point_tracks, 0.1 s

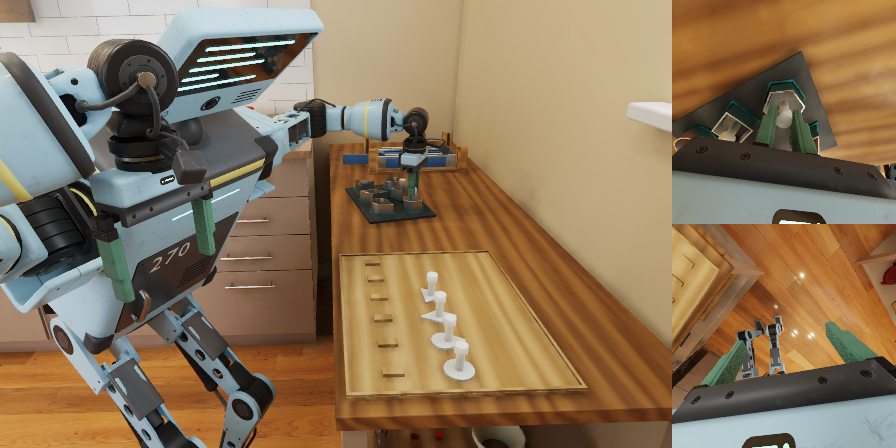R -193 47 533, 2 92 40, -50 36 -79, 110. L 234 -103 1404, 3 91 41, -46 38 -80, 20. Base. Camera 549, -2 -92 -40
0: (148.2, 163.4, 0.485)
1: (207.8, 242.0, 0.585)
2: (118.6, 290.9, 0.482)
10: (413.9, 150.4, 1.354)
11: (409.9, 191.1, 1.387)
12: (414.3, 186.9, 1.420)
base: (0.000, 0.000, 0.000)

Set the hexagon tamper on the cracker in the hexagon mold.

0: (148.2, 163.6, 0.485)
1: (207.7, 242.1, 0.585)
2: (118.6, 291.0, 0.482)
10: (413.9, 152.4, 1.356)
11: (410.3, 192.5, 1.393)
12: (413.7, 189.2, 1.419)
